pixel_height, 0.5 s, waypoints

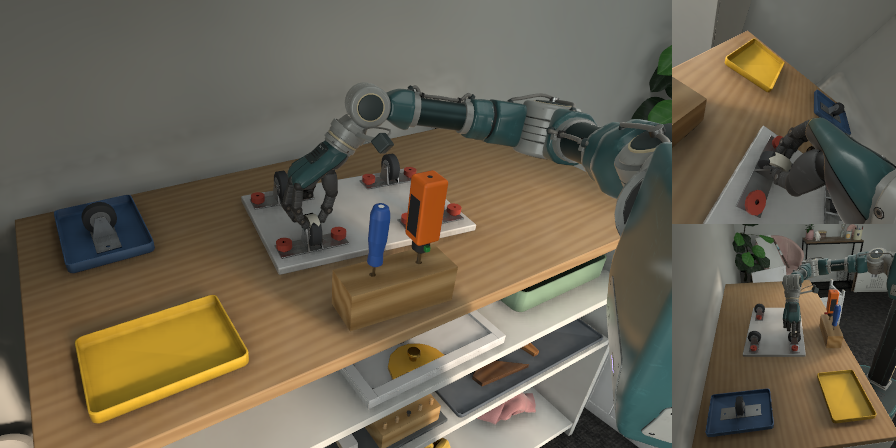R -30 480 775, 1 100 1, -92 1 -38, 19, tips 15 30 124, 24 64 125, 6 65 125, -10 40 66, -21 39 59. Base. Camera 557, 1 54 84, 100 -3 0

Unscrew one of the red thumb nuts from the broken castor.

R311215076500502500481t504534484i498480492m499482492r500500494l501500496
